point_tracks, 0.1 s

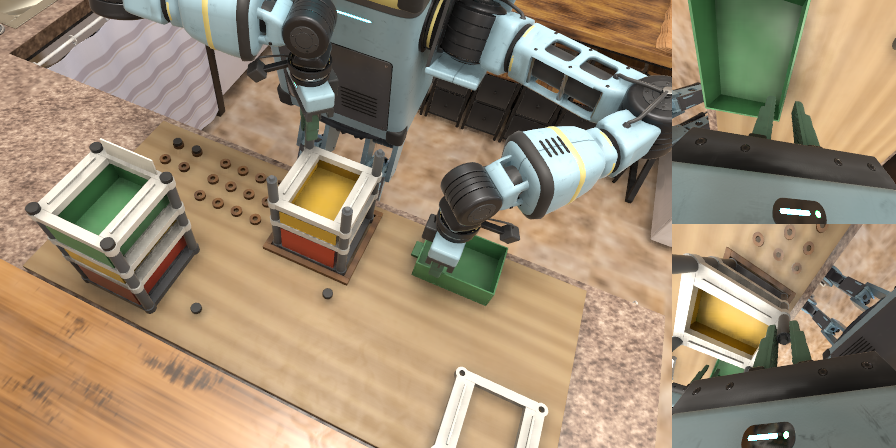R -49 -173 869, -5 55 83, -34 -79 51, 17. L 187 72 872, -5 56 83, -42 74 -52, 24. Base. Camera 845, 5 -55 -83
0: (308.8, 74.0, 0.769)
1: (311.5, 134.8, 0.860)
2: (305.1, 120.9, 0.878)
10: (454.3, 226.4, 0.772)
11: (433.7, 272.1, 0.860)
12: (441.1, 253.3, 0.883)
base: (0.000, 0.000, 0.000)

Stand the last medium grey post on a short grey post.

0: (308.8, 77.1, 0.774)
1: (310.0, 133.9, 0.869)
2: (306.5, 126.3, 0.879)
10: (454.4, 226.4, 0.772)
11: (433.8, 272.1, 0.860)
12: (441.2, 253.3, 0.883)
